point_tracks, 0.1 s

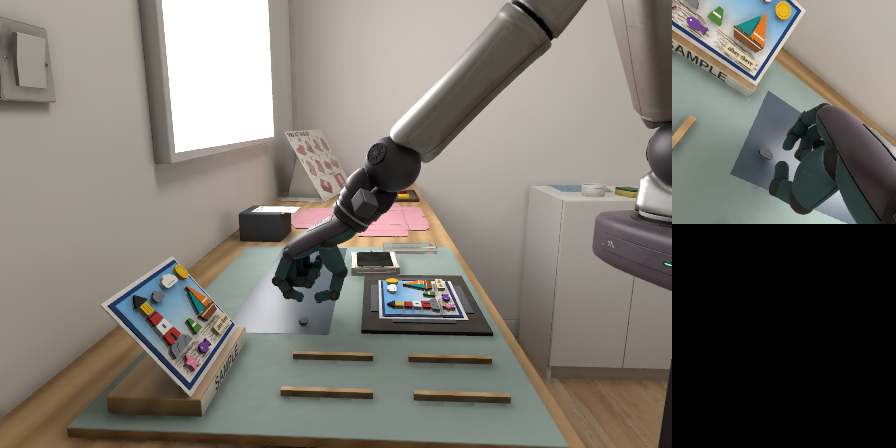R -39 117 689, -1 98 22, -99 -5 15, 6, tips 17 32 107, 18 62 108, 6 43 74, -10 40 66, -21 39 60. Base. Camera 1123, -2 -98 -22
0: (308.5, 223.2, 0.663)
1: (317.2, 302.9, 0.687)
2: (299.9, 301.7, 0.691)
3: (0.017, 0.032, 0.107)
4: (0.018, 0.062, 0.108)
5: (0.006, 0.043, 0.074)
6: (-0.010, 0.040, 0.066)
7: (-0.021, 0.039, 0.060)
base: (0.000, 0.000, 0.000)

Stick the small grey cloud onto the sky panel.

0: (306.8, 227.1, 0.661)
1: (315.5, 307.0, 0.685)
2: (298.3, 305.7, 0.690)
3: (0.018, 0.032, 0.107)
